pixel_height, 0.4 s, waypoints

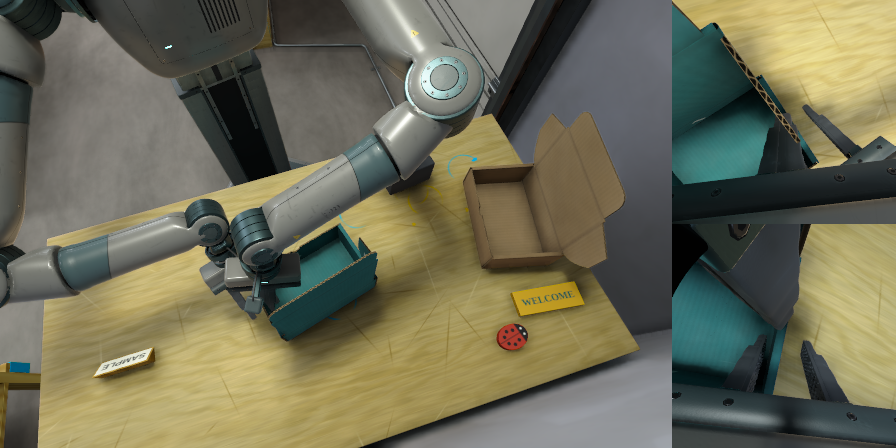R -208 815 170, 22 89 -40, -81 -6 -59, 50. L -178 750 159, -13 97 -19, -98 -15 -12, 0. Base. Camera 836, -5 91 41, 100 5 0

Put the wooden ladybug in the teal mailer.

R261301033501500501499 L296271129508500493500 B500500501
